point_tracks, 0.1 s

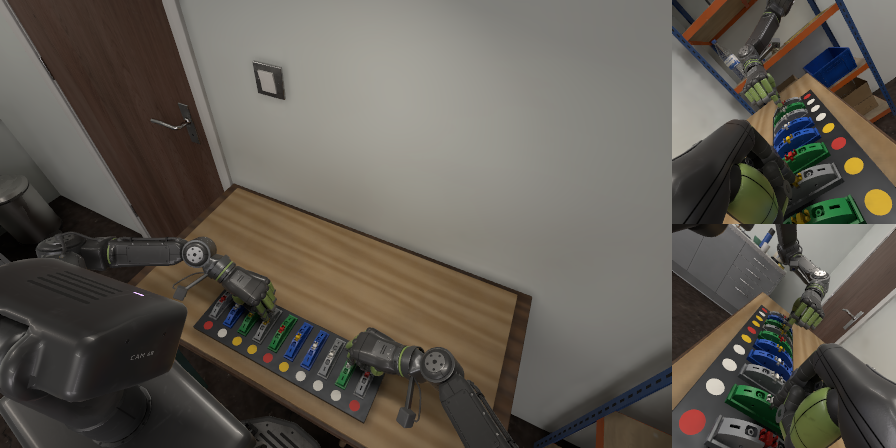R 40 311 816, -31 48 82, -82 -58 3, 0, tips 21 44 80, 17 50 125, 6 43 74, -10 40 66, -23 39 60. L -176 228 893, 33 76 56, -82 -5 56, 0, tips 21 -44 81, 17 -49 125, 6 -44 74, -10 -40 66, -22 -39 60. Base. Camera 883, -1 -67 -74
0: (374.3, 350.8, 0.717)
1: (356.5, 363.6, 0.815)
2: (349.3, 358.4, 0.816)
3: (0.021, 0.044, 0.080)
4: (0.017, 0.050, 0.125)
5: (0.006, 0.043, 0.074)
6: (-0.010, 0.040, 0.066)
7: (-0.023, 0.039, 0.060)
10: (240.2, 283.3, 0.826)
11: (260.7, 314.7, 0.899)
12: (266.5, 316.3, 0.888)
13: (0.021, -0.044, 0.081)
14: (0.017, -0.049, 0.125)
15: (0.006, -0.044, 0.074)
16: (-0.010, -0.040, 0.066)
17: (-0.022, -0.039, 0.060)
base: (0.000, 0.000, 0.000)

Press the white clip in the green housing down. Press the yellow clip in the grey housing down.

0: (379.2, 350.2, 0.706)
1: (360.9, 363.4, 0.805)
2: (353.6, 358.1, 0.805)
3: (0.021, 0.044, 0.081)
4: (0.018, 0.046, 0.124)
10: (243.5, 282.4, 0.814)
11: (263.9, 314.2, 0.888)
12: (269.8, 315.9, 0.876)
13: (0.021, -0.045, 0.081)
14: (0.017, -0.048, 0.125)
